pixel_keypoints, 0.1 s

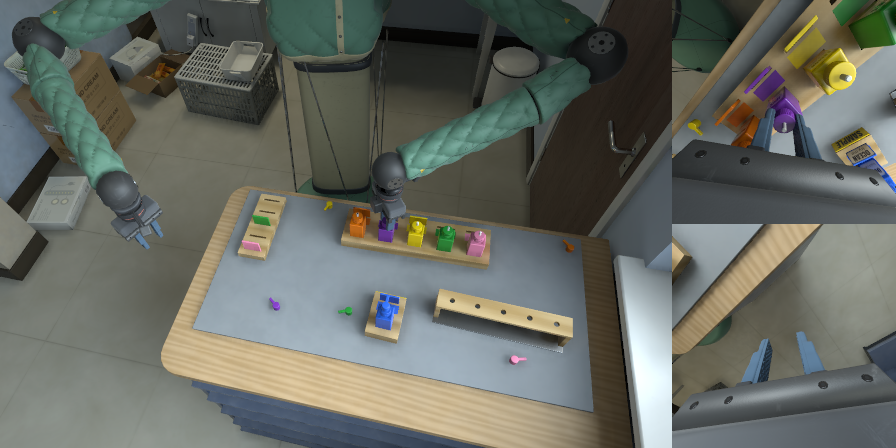R -493 39 1243, 5 57 82, -62 66 -42, 36. L 140 -8 1270, 5 57 82, 35 76 -55, 26. Base. Camera 1159, -5 -57 -82

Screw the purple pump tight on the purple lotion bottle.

R298481500 L551454500549502502550486498 B500500500
